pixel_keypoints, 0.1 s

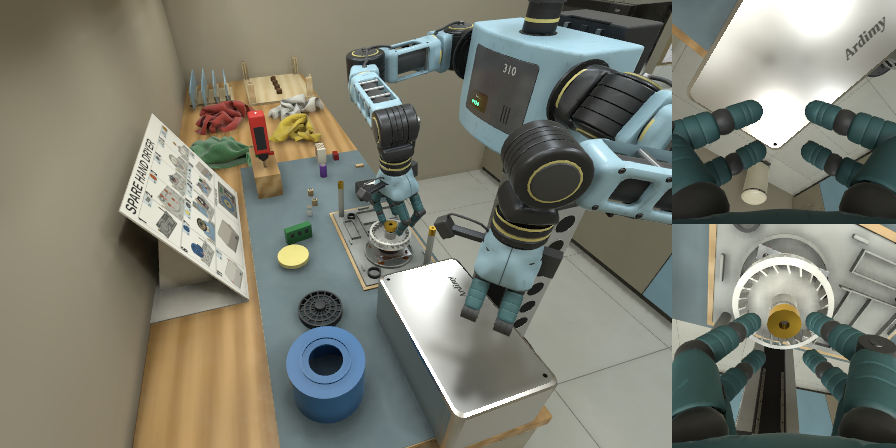R 131 -9 775, 13 73 67, -58 -49 65, 35, tips 18 -26 132, 19 25 131, -19 25 131, -19 -25 131. L 206 115 485, 3 78 62, 53 -54 66, 28, tips 19 22 110, 19 -22 109, -19 -22 109, -19 22 109. Base. Camera 1440, -3 -79 -62

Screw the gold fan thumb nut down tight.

R558424502566493523544487492t500500500i500500500m500499500r500500500 L676526500656610497647643503t500501500i500500500m500500500r500500500 B500500500
